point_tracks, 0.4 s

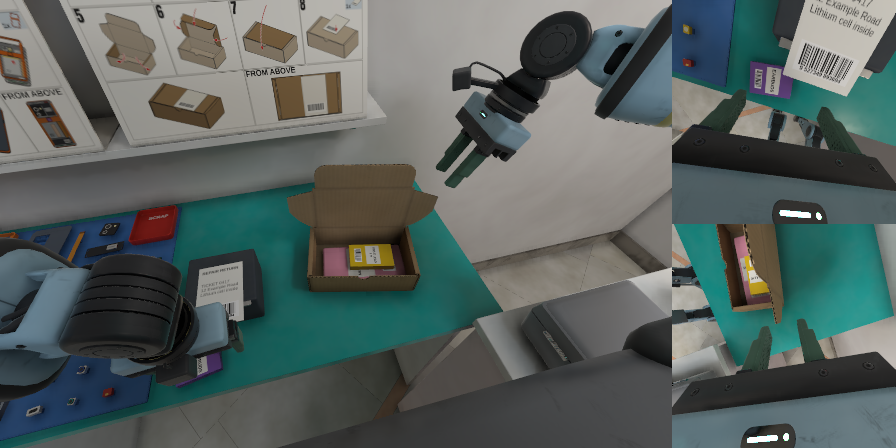R 202 -92 489, -39 64 67, -10 -75 65, 35. L -198 192 401, -10 58 81, 94 -20 26, 95. Base. Head -13 49. Camera 503, 0 -66 -75
0: (500.7, 110.5, 0.409)
1: (453.7, 181.5, 0.471)
2: (442.2, 162.3, 0.507)
10: (168.4, 332.7, 0.304)
11: (240.8, 341.8, 0.416)
12: (156.6, 367.2, 0.385)
base: (0.000, 0.000, 0.000)
head: (-0.225, 0.850)

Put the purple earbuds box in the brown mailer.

0: (500.8, 110.5, 0.409)
1: (453.8, 181.5, 0.472)
2: (442.4, 162.3, 0.508)
10: (144.6, 341.8, 0.312)
11: (225.4, 341.2, 0.427)
12: (144.7, 374.2, 0.397)
